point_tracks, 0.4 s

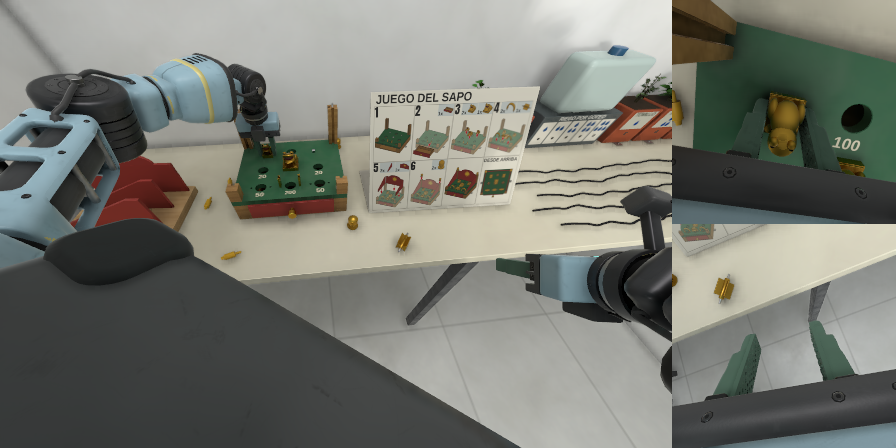R 295 66 352, 3 5 100, 100 4 -3, 49. L -219 -233 717, -2 48 88, 99 -8 7, 32. Base. Camera 504, 0 -62 -78
0: (615.5, 280.7, 0.233)
1: (500.0, 264.2, 0.354)
2: (545.3, 266.1, 0.351)
10: (255.6, 116.6, 0.612)
11: (274.8, 149.8, 0.719)
12: (258.3, 150.8, 0.715)
base: (0.000, 0.000, 0.000)

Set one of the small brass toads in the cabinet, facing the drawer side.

0: (614.8, 280.4, 0.233)
1: (499.7, 264.0, 0.354)
2: (544.9, 266.0, 0.352)
10: (255.8, 116.8, 0.613)
11: (278.3, 149.7, 0.721)
12: (255.0, 151.1, 0.716)
